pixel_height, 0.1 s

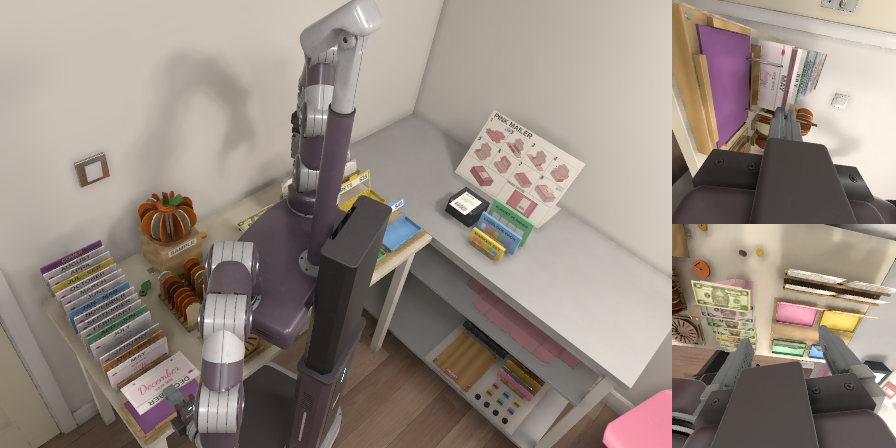R 38 1062 1366, 0 100 0, 44 0 90, 94. L -243 1301 634, -68 20 70, -14 -98 15, 3. Base. Camera 1434, 9 71 70, 99 -13 0

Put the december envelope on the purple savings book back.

R303146371 L170392127500500500497 B500500500
